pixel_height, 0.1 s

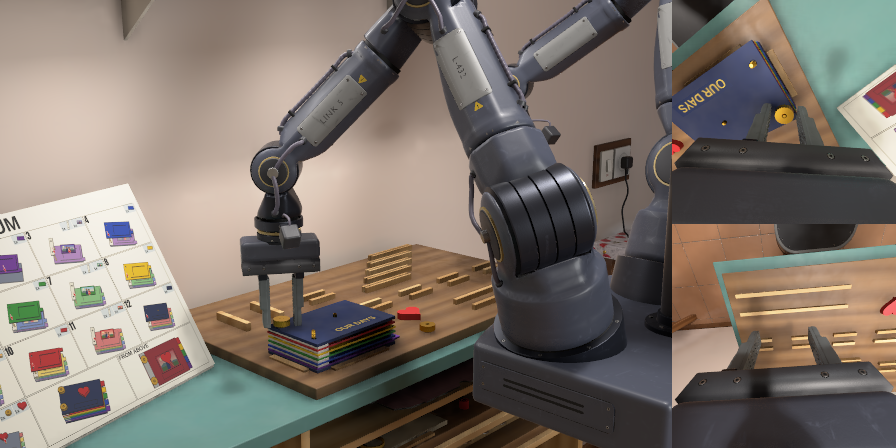R 299 360 1554, 0 100 0, -72 0 -70, 63. L -87 442 1243, 0 100 0, -99 0 -15, 34. Base. Camera 519, 0 24 97, 100 2 0

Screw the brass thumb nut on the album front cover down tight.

R507210159 L281316078500500500501 B500500500
